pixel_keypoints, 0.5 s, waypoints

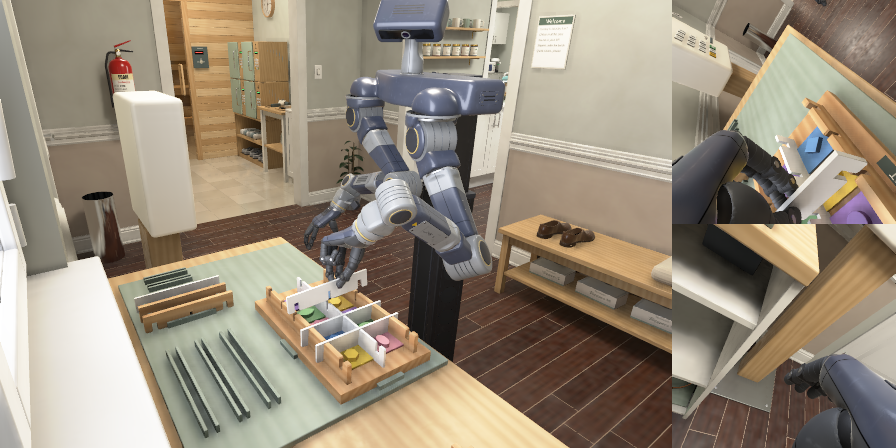R -43 73 1596, 0 93 37, -94 12 -31, 96, tips 15 -12 123, 21 106 124, 4 106 125, -13 107 122, -28 104 102. L 4 122 949, -27 94 19, 56 31 -77, 2, tips 15 -37 124, 24 -53 126, 6 -54 125, -9 -40 59, -20 -39 54. Base. Camera 1448, 1 -93 -37

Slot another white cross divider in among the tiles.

R487482500 L518511505503589507499585502t501494498i499504499m500503499r500500500l501500500 B500500500
